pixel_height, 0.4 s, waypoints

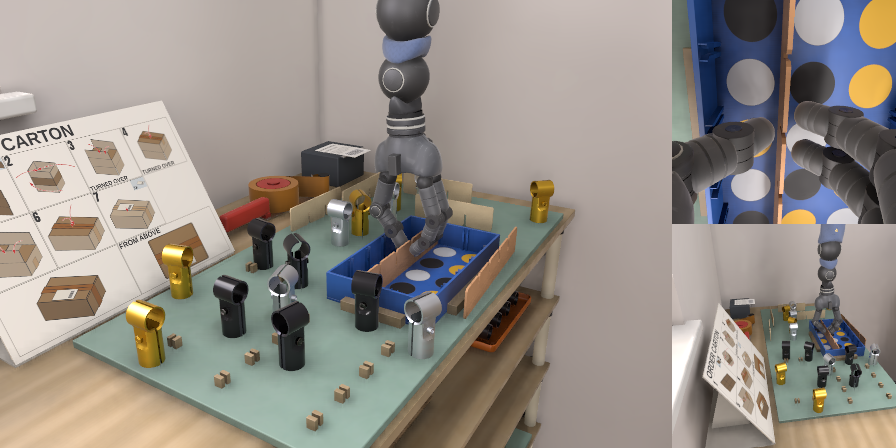R 119 406 927, 7 100 -5, 83 -9 -56, 13, tips 0 -19 176, 15 17 178, -15 17 178. Base. Camera 470, 0 38 93, 100 1 0

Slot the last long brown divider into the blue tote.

R412227085500500501505t500497501i500504500m500504500
